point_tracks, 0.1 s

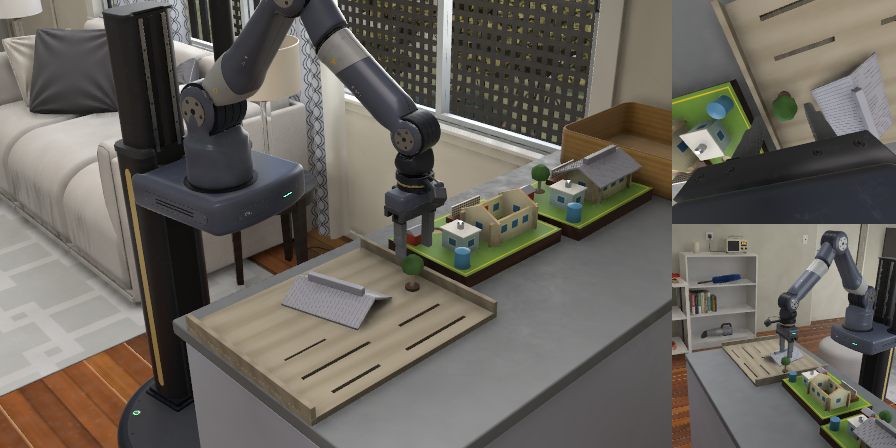R 146 40 1515, 3 90 44, -76 31 -57, 58. Base. Camera 822, -3 -89 -44
0: (413.7, 186.0, 1.462)
1: (427.2, 237.8, 1.538)
2: (398.1, 251.4, 1.493)
base: (0.000, 0.000, 0.000)

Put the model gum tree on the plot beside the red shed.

0: (413.3, 187.9, 1.464)
1: (426.8, 239.6, 1.540)
2: (397.7, 253.2, 1.495)
